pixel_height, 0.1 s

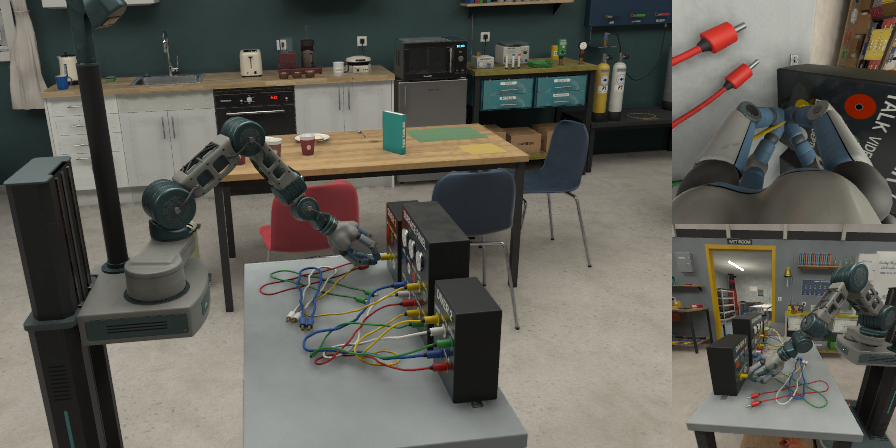R 86 800 1862, 76 65 10, 55 -54 -65, 2, tips 0 -10 156, 11 0 156, 0 11 156, -10 0 157. Base. Camera 862, -1 35 94, 100 3 0

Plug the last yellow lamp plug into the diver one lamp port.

R372256063500501499532t500481501i518500501m500518502r480500500 B500500499
